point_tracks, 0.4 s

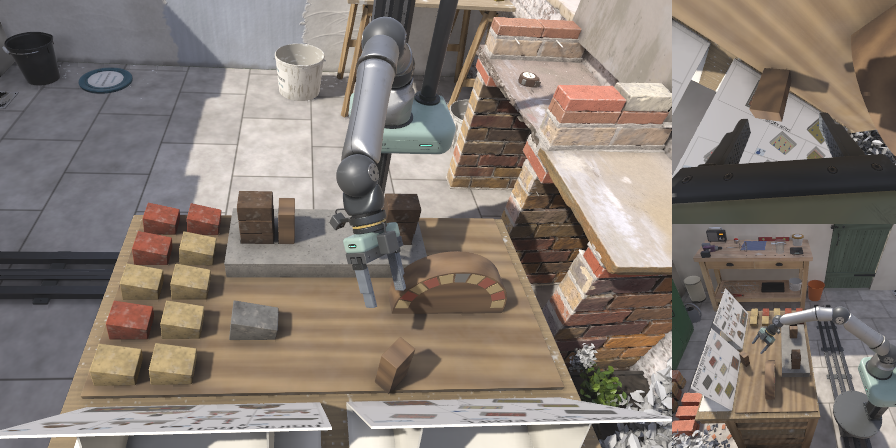R 92 128 874, 24 96 12, 68 -26 69, 80. Base. Camera 858, 7 -71 -70
0: (369.6, 229.5, 0.859)
1: (367.6, 301.0, 0.839)
2: (399.9, 282.0, 0.908)
base: (0.000, 0.000, 0.000)

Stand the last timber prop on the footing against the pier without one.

0: (363.0, 251.2, 0.867)
1: (361.7, 322.6, 0.836)
2: (401.0, 304.3, 0.893)
